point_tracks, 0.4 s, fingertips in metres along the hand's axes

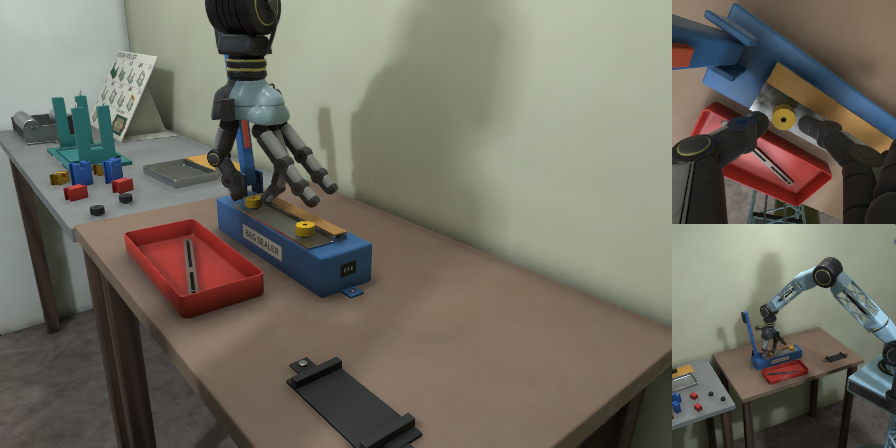R -136 -57 853, -1 93 36, 92 15 -36, 31, tips 0 -29 176, 30 124 158, 0 26 178, -30 120 161. Camera 355, 1 -93 -36
0: (248.1, 114.2, 0.810)
1: (238.3, 186.4, 0.862)
2: (265.5, 190.3, 0.844)
3 thumb: (0.000, -0.029, 0.176)
4 index: (0.030, 0.124, 0.158)
5 middle: (0.000, 0.026, 0.178)
6 ring: (-0.030, 0.120, 0.161)

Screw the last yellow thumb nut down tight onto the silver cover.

0: (248.4, 115.3, 0.811)
1: (239.7, 188.5, 0.857)
2: (263.7, 190.0, 0.851)
3 thumb: (0.000, -0.023, 0.175)
5 middle: (0.000, 0.019, 0.176)
6 ring: (-0.030, 0.124, 0.157)
